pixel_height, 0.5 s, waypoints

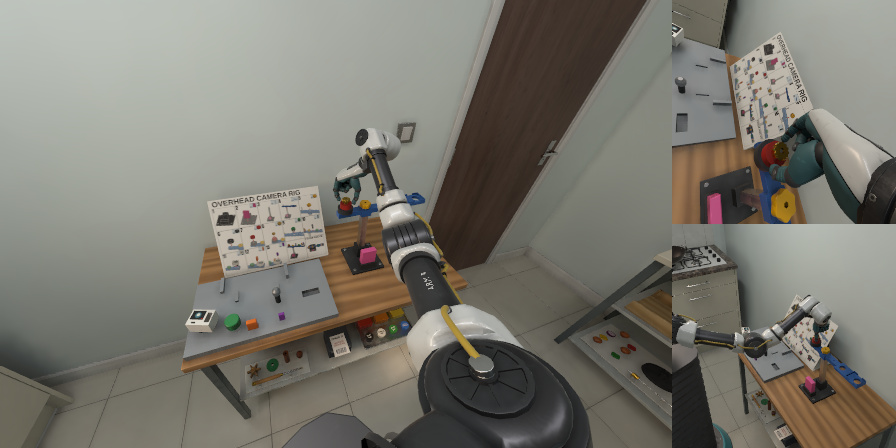R 43 410 677, 0 100 1, -92 0 39, 25, tips 15 19 125, 15 75 126, 7 44 74, -9 40 66, -22 39 59. Base. Head -41 36. Camera 710, 1 61 79, 100 -2 0

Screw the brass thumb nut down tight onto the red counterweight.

R345198300500500500488t500508500i500489500m500500500r500500500l500500500 B500500500 E500500
